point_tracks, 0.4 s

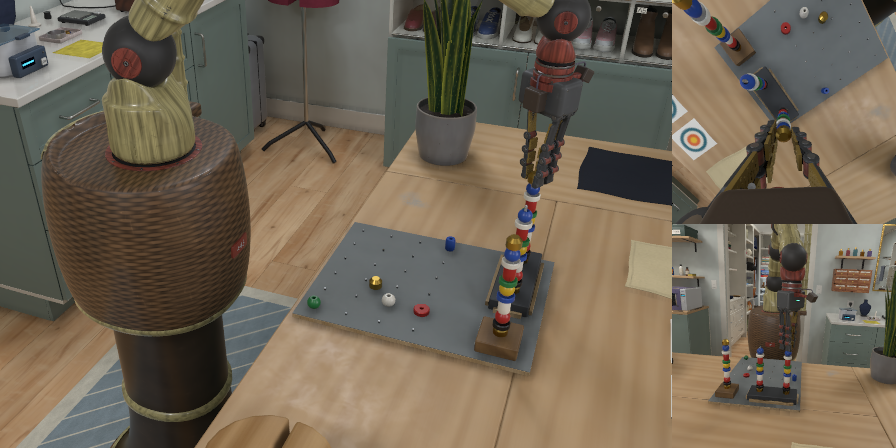R 356 -94 1280, -1 84 54, -59 -44 68, 22. Base. Camera 833, 0 -85 -53
0: (546.0, 107.3, 1.215)
1: (544.3, 174.7, 1.265)
2: (525.7, 165.4, 1.294)
base: (0.000, 0.000, 0.000)

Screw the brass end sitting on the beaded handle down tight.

0: (546.5, 106.6, 1.215)
1: (540.7, 177.2, 1.254)
2: (530.4, 162.1, 1.303)
